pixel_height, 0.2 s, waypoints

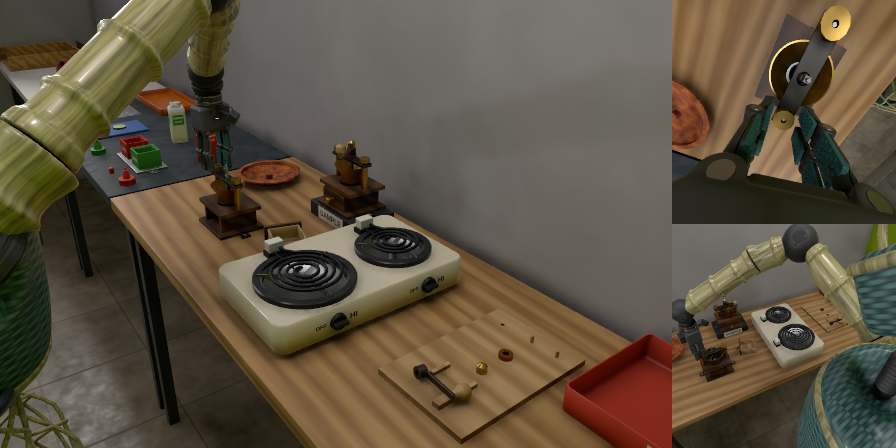R -306 512 1402, 1 100 1, -73 1 -68, 34. Base. Camera 667, 0 44 90, 100 1 0

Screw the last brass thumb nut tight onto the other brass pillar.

R215160156500476500500 B501500499
